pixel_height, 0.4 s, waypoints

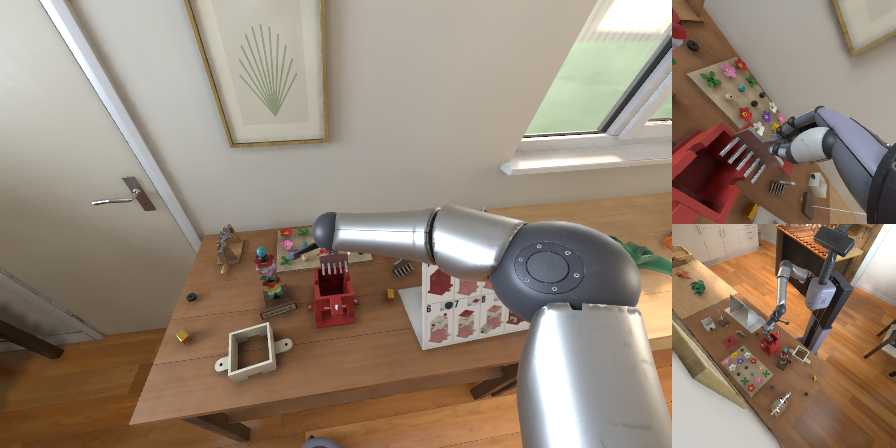R -9 460 407, 12 99 7, -9 -6 99, 1, tips 13 34 105, 20 47 105, 7 47 106, -8 36 47. Base. Head 22 42. Camera 696, 0 67 74, 100 0 0

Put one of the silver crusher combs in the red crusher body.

R327251216501492499499t502519492i498492497m498491496r500500500
